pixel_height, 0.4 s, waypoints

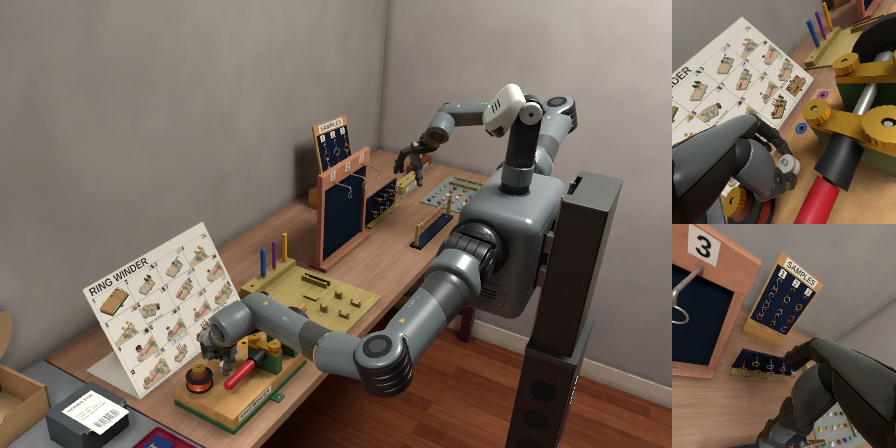R 269 853 1965, -1 100 0, -50 -1 87, 96, tips 17 -11 122, 29 104 124, 6 105 125, -13 40 67. L -223 1006 1188, 1 100 1, 53 0 -85, 8, tips 16 -29 123, 25 -64 124, 6 -44 64, -14 -43 57. Base. Camera 1069, 2 47 88, 100 -4 0

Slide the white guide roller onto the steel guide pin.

R408175215500500500499t500500500i500500500m500500500r500500499 L222366059501500499492t503486496i499513495m500500500r500500500 B500500500
